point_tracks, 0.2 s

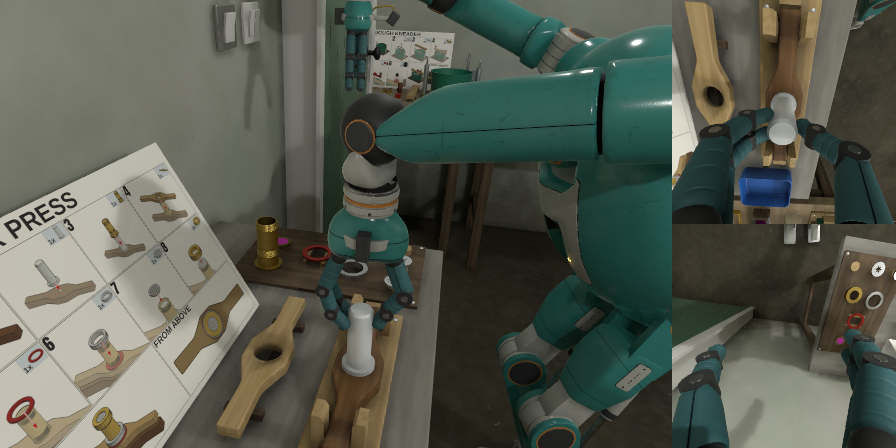R 41 -310 1005, -2 89 45, -5 45 -89, 126, tips 0 -75 146, 12 74 147, -12 74 147. L 32 113 588, -3 89 45, 98 13 -18, 23, tips 0 21 145, 12 -19 147, -12 -20 146. Camera 473, 2 -89 -45
0: (356.9, 14.0, 0.951)
1: (354.7, 70.3, 1.070)
2: (353.9, 82.6, 0.940)
3: (0.000, -0.075, 0.146)
4: (0.012, 0.074, 0.147)
5: (-0.012, 0.074, 0.147)
10: (367.5, 228.5, 0.533)
11: (378.5, 317.5, 0.584)
12: (344.2, 311.8, 0.592)
13: (0.000, 0.021, 0.145)
14: (0.012, -0.019, 0.147)
15: (-0.012, -0.020, 0.146)

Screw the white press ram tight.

0: (356.8, 14.1, 0.951)
1: (354.7, 70.4, 1.070)
2: (353.8, 82.7, 0.940)
10: (366.8, 227.6, 0.533)
11: (377.3, 317.6, 0.582)
12: (344.1, 309.9, 0.593)
13: (0.000, 0.022, 0.145)
14: (0.012, -0.020, 0.147)
15: (-0.012, -0.021, 0.146)
